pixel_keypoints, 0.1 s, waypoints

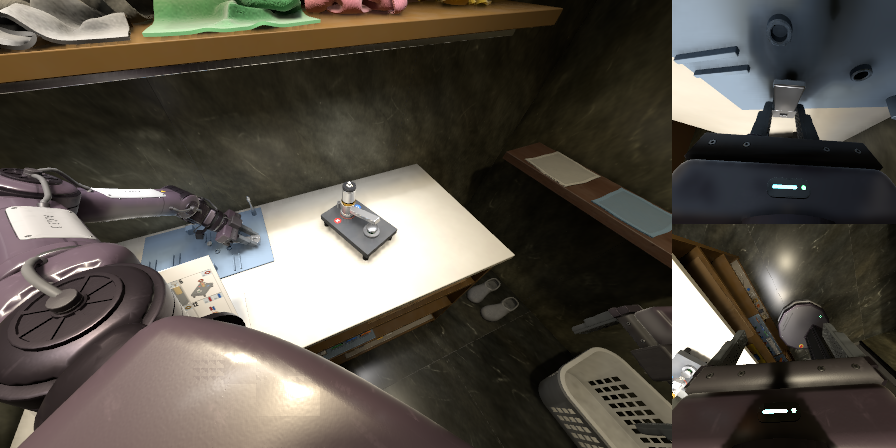R 409 218 328, 0 64 77, 3 77 -64, 110. L -296 54 805, 61 45 65, -13 -76 64, 32. Base. Camera 687, 0 -64 -77

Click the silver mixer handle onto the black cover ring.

R872698502743650501818810502 L385502507418519491417526516 B500500500
